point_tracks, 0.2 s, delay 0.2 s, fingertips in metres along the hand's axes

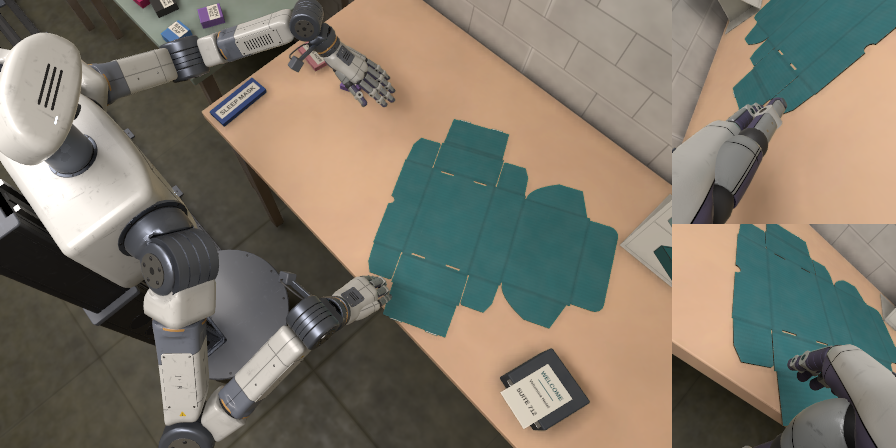R 42 167 1064, 7 38 92, 75 -63 20, 96, tips 38 1 125, 22 114 121, 4 112 125, -13 109 121, -28 105 102. L 37 -328 1254, 8 38 92, -90 -37 23, 30, tips 56 -104 75, 27 -143 97, 5 -154 102, -18 -145 97, -40 -122 85. Camera 1933, -7 -38 -92
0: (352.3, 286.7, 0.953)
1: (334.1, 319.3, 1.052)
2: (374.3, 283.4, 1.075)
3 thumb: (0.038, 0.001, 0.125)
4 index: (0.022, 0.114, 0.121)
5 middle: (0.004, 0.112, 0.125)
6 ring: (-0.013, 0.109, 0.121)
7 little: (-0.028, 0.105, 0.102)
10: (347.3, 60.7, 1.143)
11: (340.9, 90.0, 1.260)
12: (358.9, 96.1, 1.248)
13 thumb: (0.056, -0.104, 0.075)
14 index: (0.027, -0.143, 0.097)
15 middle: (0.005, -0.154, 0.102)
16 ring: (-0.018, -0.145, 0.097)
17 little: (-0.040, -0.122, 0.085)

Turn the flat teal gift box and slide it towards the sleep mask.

0: (352.3, 286.7, 0.953)
1: (346.4, 308.4, 1.059)
2: (362.5, 294.0, 1.068)
3 thumb: (0.058, 0.103, 0.074)
4 index: (0.026, 0.141, 0.100)
5 middle: (0.005, 0.151, 0.105)
6 ring: (-0.017, 0.139, 0.103)
7 little: (-0.039, 0.121, 0.088)
10: (347.3, 60.8, 1.144)
11: (340.7, 90.0, 1.260)
12: (359.0, 96.3, 1.249)
13 thumb: (0.055, -0.104, 0.074)
15 middle: (0.005, -0.155, 0.101)
16 ring: (-0.018, -0.144, 0.097)
